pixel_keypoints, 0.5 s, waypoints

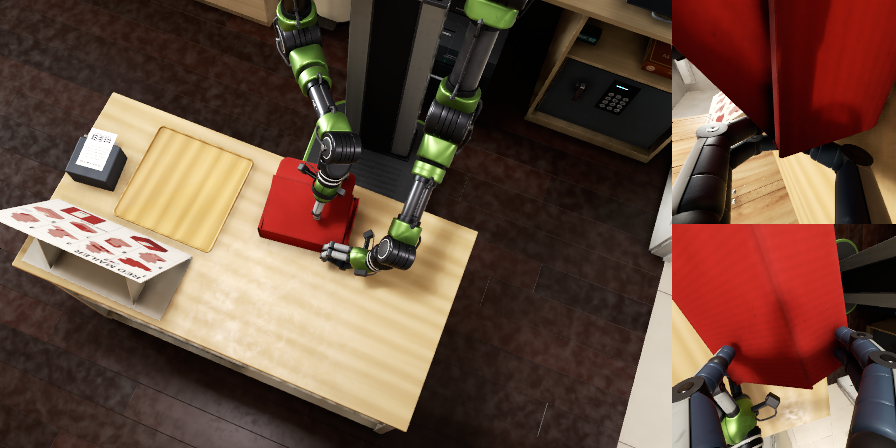R -16 -74 1745, 3 17 99, 49 -86 13, 110, tips 0 -64 145, 12 63 147, -12 63 147. L -34 85 1795, -91 -9 41, 32 48 81, 0, tips 0 4 128, 12 -5 130, -12 -6 130. Base. Camera 2548, 1 -32 -95

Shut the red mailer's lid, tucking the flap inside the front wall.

R497420534483481518506428535t500500500i500500500m500499500 L528553500488549500485543500t500500500i500501500m500501500 B500500500
